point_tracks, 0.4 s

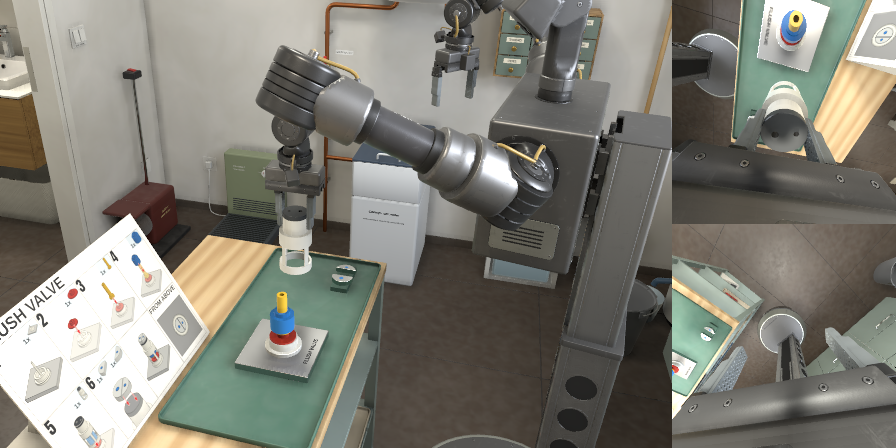R 294 -319 1571, -2 88 47, 80 -27 54, 110. L -83 -7 1277, -3 88 48, -97 -13 19, 50. Camera 838, 2 -88 -47
0: (457.2, 47.7, 1.515)
1: (433.5, 100.3, 1.536)
2: (469.5, 91.9, 1.607)
10: (294.3, 165.3, 1.220)
11: (278.3, 217.2, 1.284)
12: (311.2, 221.8, 1.271)

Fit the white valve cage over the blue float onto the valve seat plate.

0: (457.3, 47.6, 1.514)
1: (433.5, 100.3, 1.536)
2: (469.5, 91.9, 1.606)
10: (285.8, 165.5, 1.145)
11: (271.0, 226.2, 1.190)
12: (302.6, 220.3, 1.214)
